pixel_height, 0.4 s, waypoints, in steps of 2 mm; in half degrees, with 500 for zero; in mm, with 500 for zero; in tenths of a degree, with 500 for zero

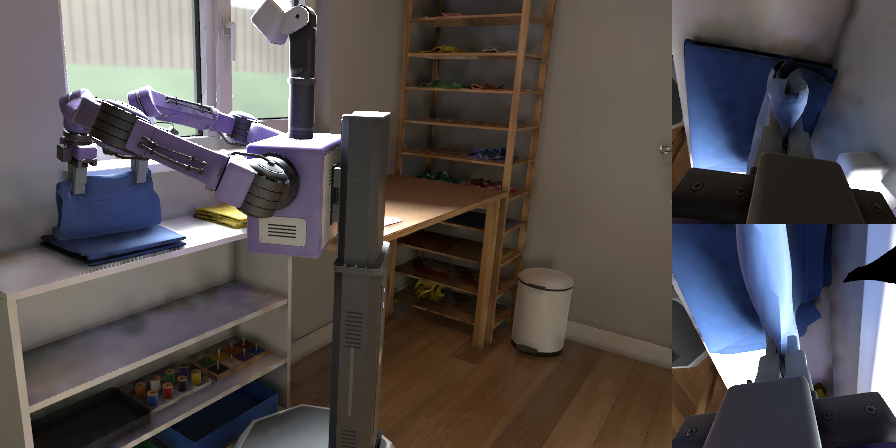R -539 277 1494, -19 97 14, -76 -24 60, 9. L -652 287 1368, -19 97 15, -76 -24 60, 10. Base. Camera 1243, 1 25 97, 100 -3 0

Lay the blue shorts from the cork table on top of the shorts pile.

R146193461492500490496 L084204459492500489495 B500500500
